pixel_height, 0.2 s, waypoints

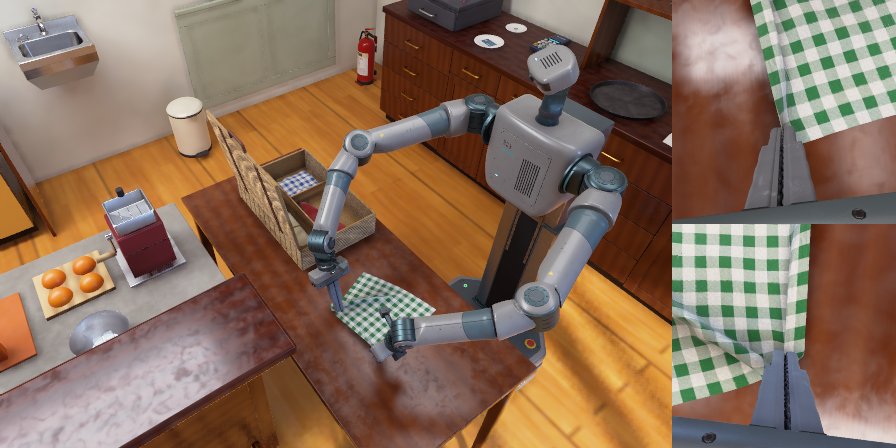R -10 1381 963, 20 94 -28, -82 0 -58, 2. L 117 1380 780, -19 94 28, 82 0 57, 2. Base. Camera 1403, -1 71 70, 100 1 0

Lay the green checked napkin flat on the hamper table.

R335306022500500500514 L377355022500500501514 B500500500
